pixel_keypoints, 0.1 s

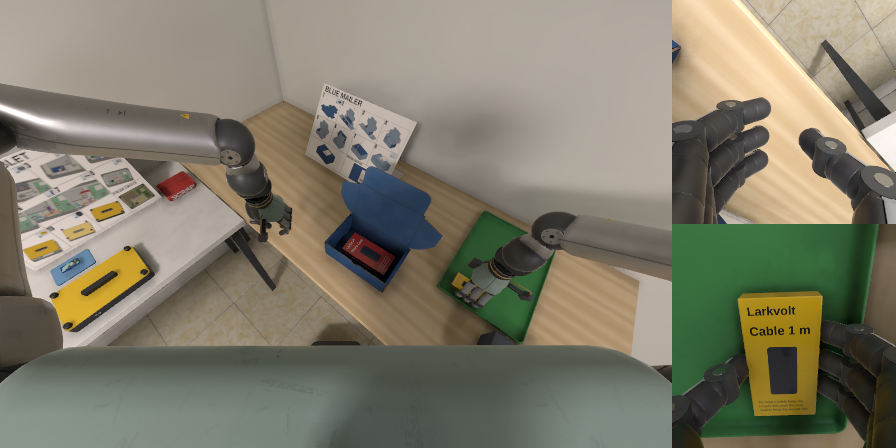R 410 196 683, 0 56 83, -63 64 -44, 47, tips 0 -34 145, 23 32 146, 0 31 146, -23 30 146. L -178 2 653, -2 41 91, -100 2 -3, 22, tips 0 21 145, 23 -19 147, 0 -19 147, -23 -19 147. Base. Head 0 56. Camera 698, 0 -56 -83

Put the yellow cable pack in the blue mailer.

R660567471639581471632601479t500510498i500493499m500495500r500496499 L427470500430500500448499501t500500500i500500500m500500500r500500500 B500500500
